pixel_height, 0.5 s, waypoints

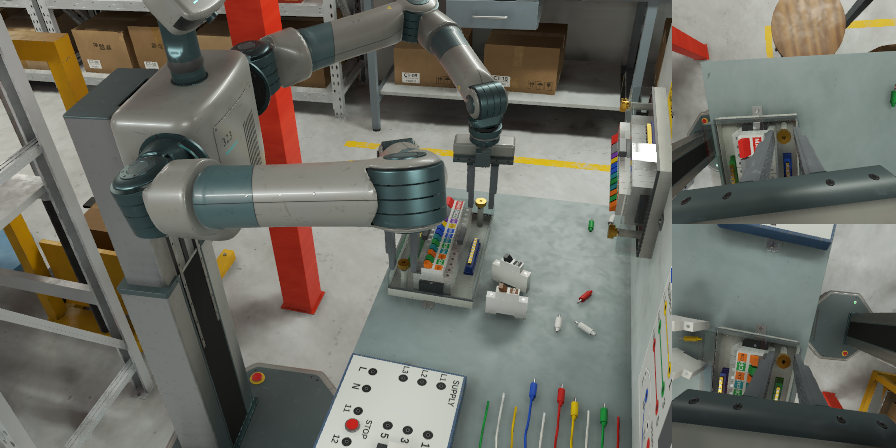R 57 902 1031, 0 100 0, -96 0 29, 34. L 254 902 1227, 0 100 0, 97 0 -24, 34. Base. Camera 977, -6 61 79, 100 9 0

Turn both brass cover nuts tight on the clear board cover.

R402263074500491500473 L480201076500490500471 B500500500
